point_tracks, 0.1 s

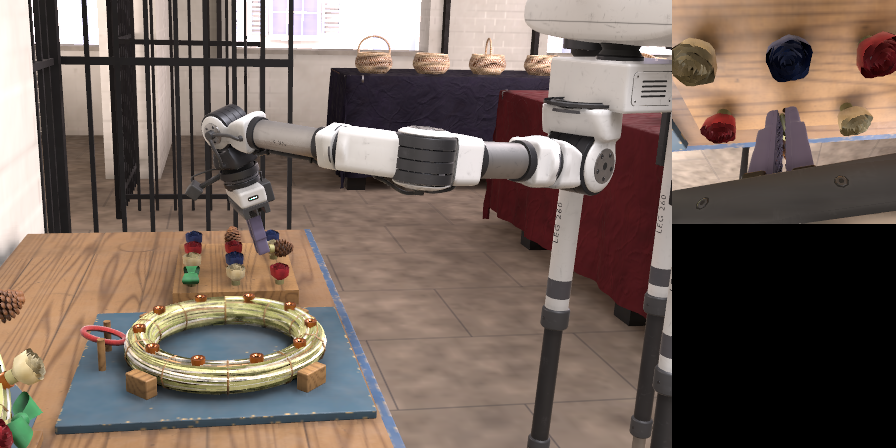R -133 39 1438, 24 91 34, -35 -25 90, 5. Base. Camera 482, 2 -97 -26
0: (241.9, 182.8, 1.396)
1: (262.3, 246.9, 1.426)
2: (258.5, 243.0, 1.449)
base: (0.000, 0.000, 0.000)

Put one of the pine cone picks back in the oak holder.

0: (241.9, 190.1, 1.400)
1: (262.3, 253.9, 1.429)
2: (258.5, 249.9, 1.452)
